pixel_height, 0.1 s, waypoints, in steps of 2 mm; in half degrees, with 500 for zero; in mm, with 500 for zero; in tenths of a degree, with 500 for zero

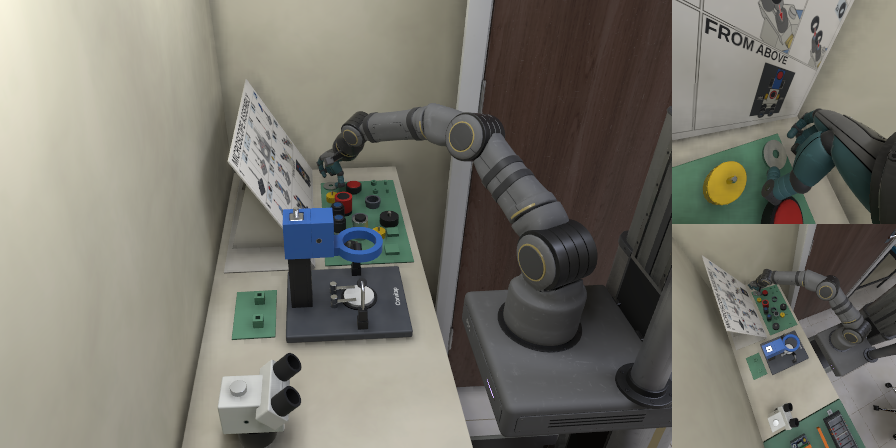R -28 761 1293, 0 100 0, -55 0 84, 31, tips 13 9 91, 13 69 91, 5 36 62. Base. Camera 1597, -1 57 82, 100 2 0

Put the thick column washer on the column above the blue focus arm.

R330185413500500500500t499501500i500499501m500501500 B500501500
